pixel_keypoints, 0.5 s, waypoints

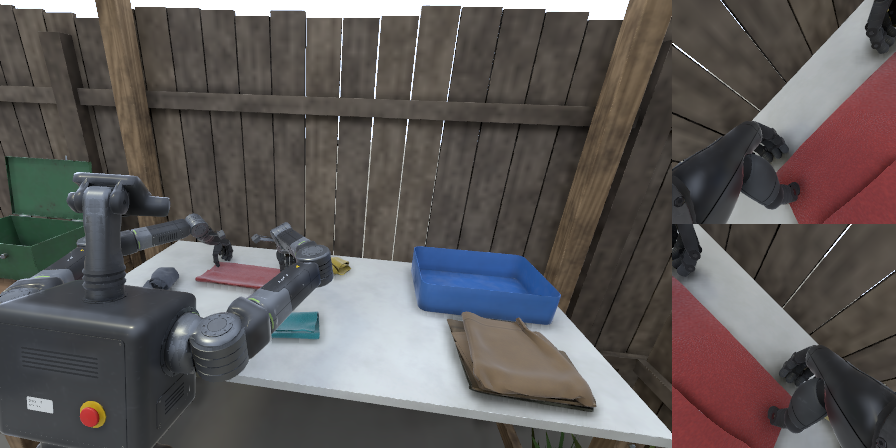R -217 183 1274, -3 94 35, -3 -35 94, 44, tips 15 16 124, 21 76 125, 4 75 126, -12 76 122, -27 77 109. L -481 158 1313, -3 94 34, -37 31 -87, 44, tips 14 -16 124, 21 -76 125, 4 -75 125, -13 -76 121, -28 -78 109. Base. Camera 641, 4 -94 -35

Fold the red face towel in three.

R446528496446571502448563490t501507500i500491500m500488500r500490500l500489500 L384517497382559502390552492t501493500i500508500m500510500r500508500l500510500 B500500500
